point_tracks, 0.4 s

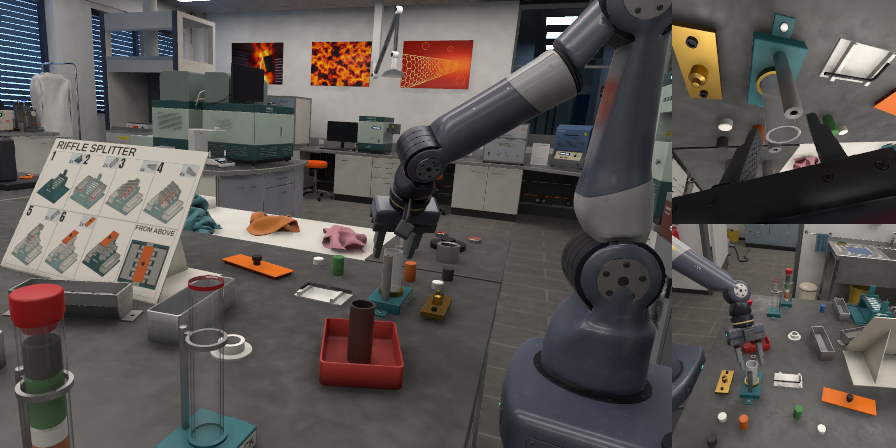R 108 51 880, -11 71 69, -99 -3 -13, 52. Base. Camera 341, 5 -97 -22
0: (406.4, 202.7, 0.797)
1: (411.1, 250.4, 0.885)
2: (373.7, 249.6, 0.875)
base: (0.000, 0.000, 0.000)

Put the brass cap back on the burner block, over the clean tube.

0: (426.8, 188.9, 0.784)
1: (426.7, 238.6, 0.874)
2: (388.2, 238.9, 0.856)
